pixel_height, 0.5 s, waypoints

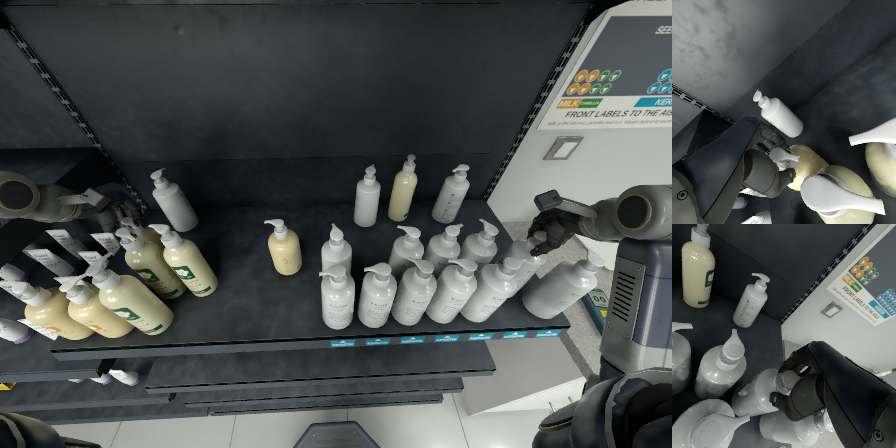R 420 408 330, 0 100 2, 36 -2 93, 24, tips 18 28 124, 20 68 126, 3 65 125, -12 60 121, -27 62 109. L -470 428 390, 1 100 2, 5 2 -100, 23, tips 14 -30 123, 19 -69 126, 3 -66 126, -13 -61 122, -28 -63 109. Base. Camera 593, 0 72 69, 100 0 0

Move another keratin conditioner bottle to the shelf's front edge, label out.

R549262185499546500485t499536484i500473490m501488495r500500500l500500500 L106245166499485500485t503463483i501527490m501514494r500499500l500499500 B500500500
